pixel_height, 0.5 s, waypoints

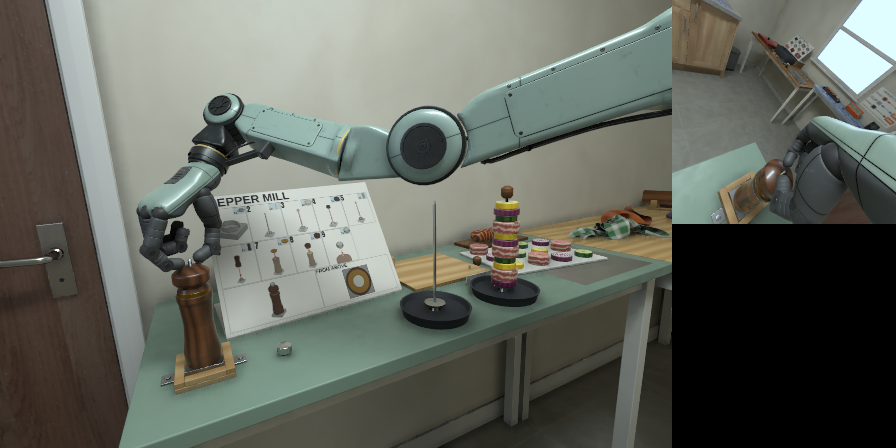R -239 147 485, 0 100 0, -60 0 -80, 6, tips 22 38 128, 24 74 130, 8 53 89, -13 49 79. Base. Camera 325, -1 19 98, 100 6 0

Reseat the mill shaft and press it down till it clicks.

R187259189500500500502t500499500i499502500m500500501r500500500 B500500500
